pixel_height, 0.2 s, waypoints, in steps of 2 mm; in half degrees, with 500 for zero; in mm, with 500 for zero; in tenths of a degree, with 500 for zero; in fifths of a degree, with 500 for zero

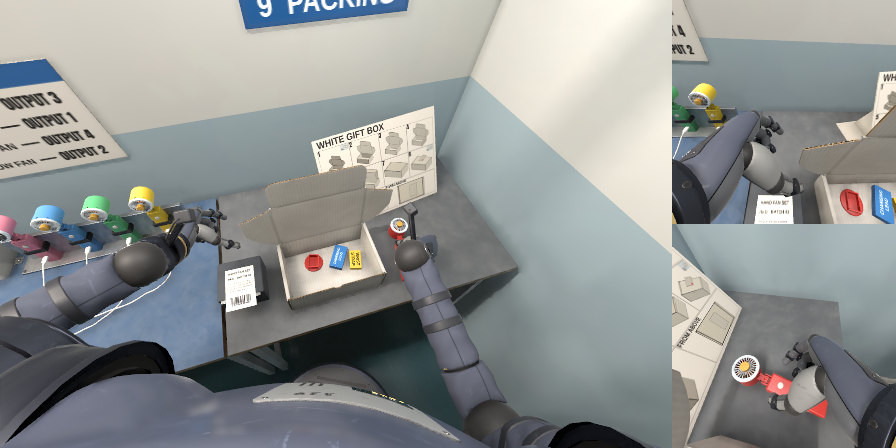R 212 664 385, -24 81 53, 97 17 19, 31, tips 15 15 124, 15 79 126, 6 43 74, -10 40 66, -21 39 59. L -261 537 343, 53 79 32, 53 0 -85, 54, tips 15 0 124, 15 -94 125, 6 -43 74, -10 -40 66, -22 -39 60. Base. Head 9 56. Camera 1550, 0 83 56, 100 0 0

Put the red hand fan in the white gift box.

R408241439498513508499t500500500i500500500m500500499r500500499l499500500 L227229506500501500501t500501500m500500500r500500500l501500499 B500500500 E499500
